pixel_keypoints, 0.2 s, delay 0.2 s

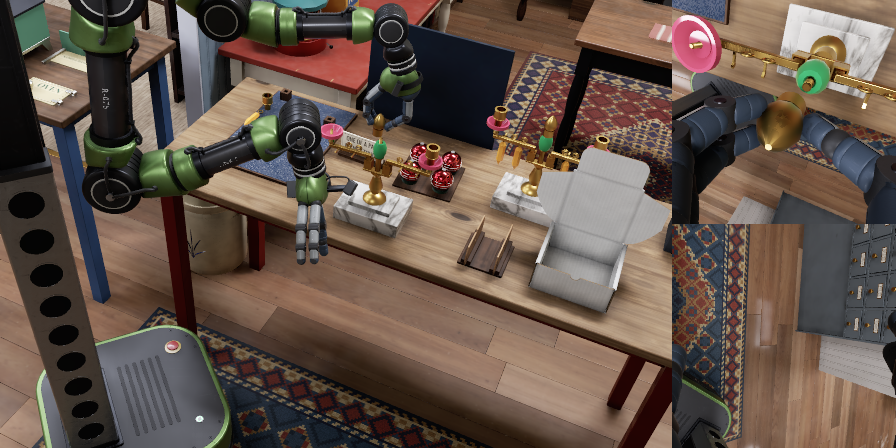R -37 51 1357, 6 100 4, -17 5 -98, 126, tips 0 -75 146, 12 74 147, -12 74 147. L 103 -234 1688, -33 65 68, 89 45 1, 22, tips 0 19 145, 12 -19 146, -12 -20 146. Base. Camera 1221, 5 -75 -66

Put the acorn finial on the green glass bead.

R475442500t500500500i500500500m500500500 L564285500549350500539342500t500489496i500508498m500508497
